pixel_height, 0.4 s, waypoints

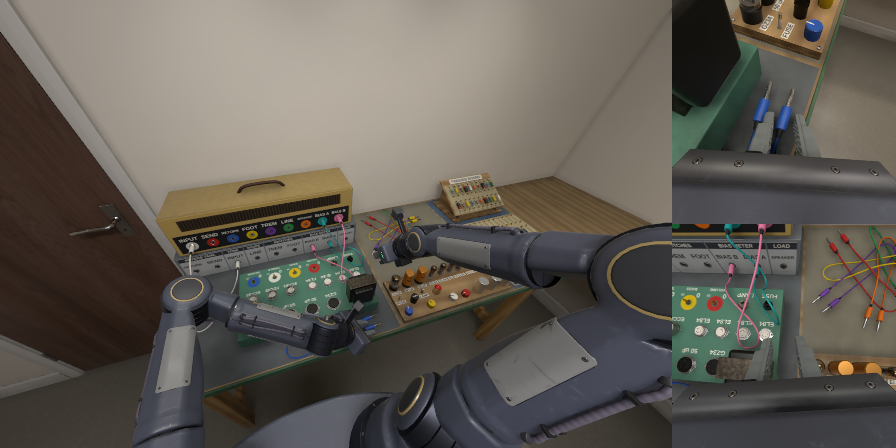R 142 521 460, -26 80 54, 91 1 42, 28. L 98 710 314, 59 70 39, 55 0 -83, 24. Base. Head -16 41. Camera 725, 0 66 75, 100 0 0

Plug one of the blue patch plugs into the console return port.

R381252205 L366328015500500500476 B500500500 E501500
